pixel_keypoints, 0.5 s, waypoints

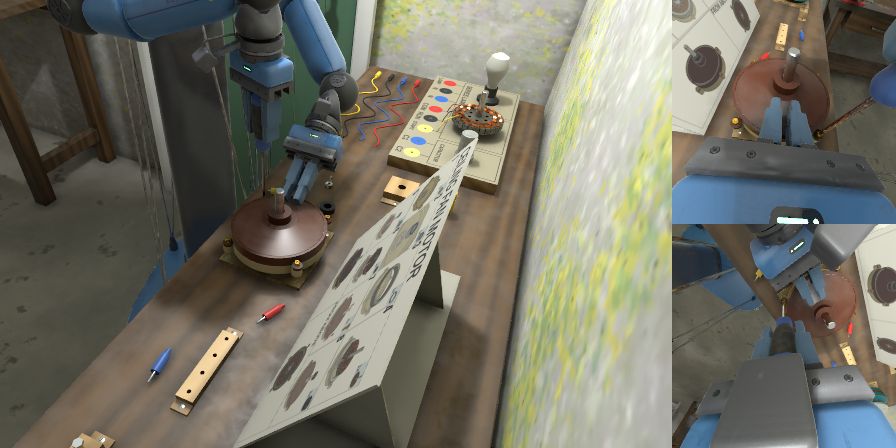R -120 -157 787, -7 76 65, 72 49 -49, 30. L -74 -51 835, -36 88 -31, -93 -30 23, 13. Base. Camera 1395, 8 -75 -65

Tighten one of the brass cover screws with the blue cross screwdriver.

R426255501431357494425365507 L482373502447454504466463503 B500500500
